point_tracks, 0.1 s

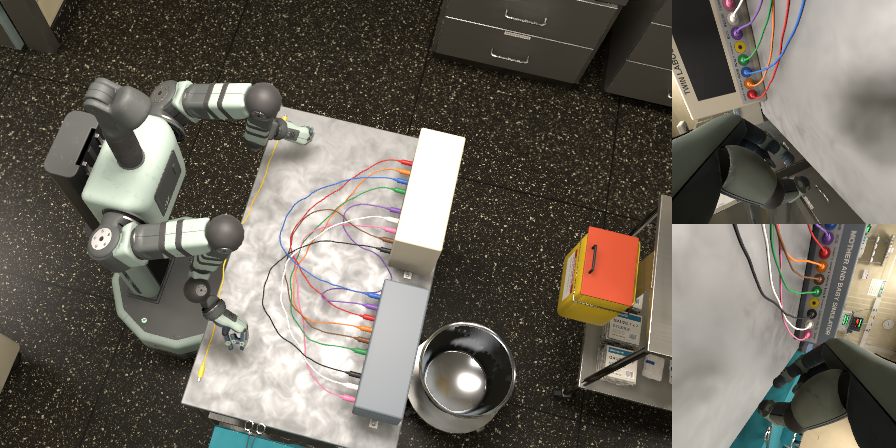R -270 332 1967, -3 93 38, 100 3 1, 8, tips 13 25 105, 13 54 106, 6 36 62, -8 34 55. L -93 -283 2223, 29 -34 89, -88 -46 11, 9, tips 13 -24 105, 13 -54 105, 6 -36 62, -8 -33 55. Base. Camera 2026, 2 -38 -92
0: (234.4, 306.3, 1.921)
1: (230.3, 345.1, 1.966)
2: (240.6, 345.4, 1.967)
3: (0.013, 0.025, 0.105)
4: (0.013, 0.054, 0.106)
5: (0.006, 0.036, 0.062)
6: (-0.008, 0.034, 0.055)
10: (291.1, 140.1, 2.116)
11: (300.6, 128.8, 2.225)
12: (308.7, 132.9, 2.221)
13: (0.013, -0.024, 0.105)
14: (0.013, -0.054, 0.105)
15: (0.006, -0.036, 0.062)
16: (-0.008, -0.033, 0.055)
base: (0.000, 0.000, 0.000)

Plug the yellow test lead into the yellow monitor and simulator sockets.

0: (229.5, 318.9, 1.923)
1: (220.7, 356.1, 1.969)
2: (230.6, 358.0, 1.968)
5: (0.006, 0.036, 0.061)
10: (288.3, 136.8, 2.136)
11: (294.0, 125.5, 2.246)
12: (302.6, 128.4, 2.244)
13: (0.013, -0.024, 0.104)
14: (0.012, -0.054, 0.105)
15: (0.005, -0.036, 0.062)
